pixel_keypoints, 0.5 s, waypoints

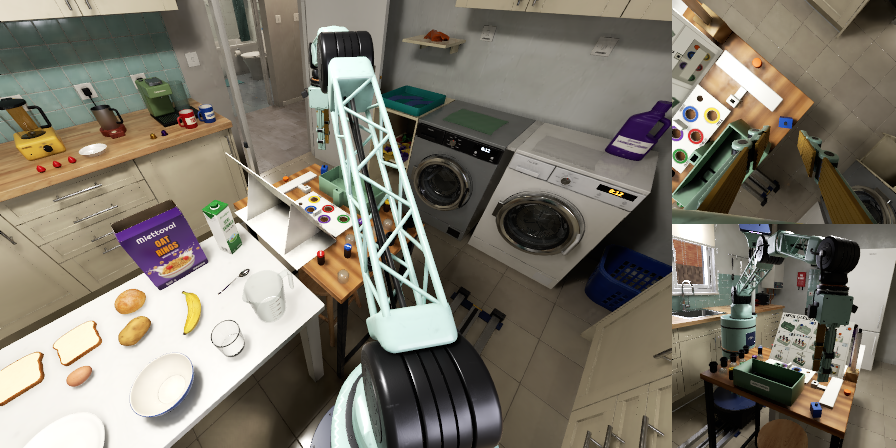R -57 -384 1210, 0 74 67, 22 -66 72, 56. Base. Camera 729, 0 -72 -69

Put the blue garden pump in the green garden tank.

R487378576486418575489406571
